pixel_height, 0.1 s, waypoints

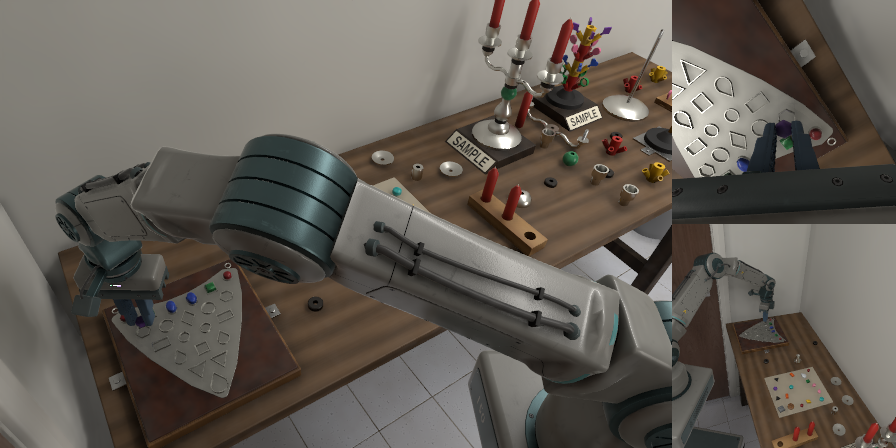R -286 679 463, 1 100 -1, -100 1 0, 16. Base. Camera 746, 2 71 70, 100 -2 0

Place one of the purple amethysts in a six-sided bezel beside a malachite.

R138319058500500500484 B500500500
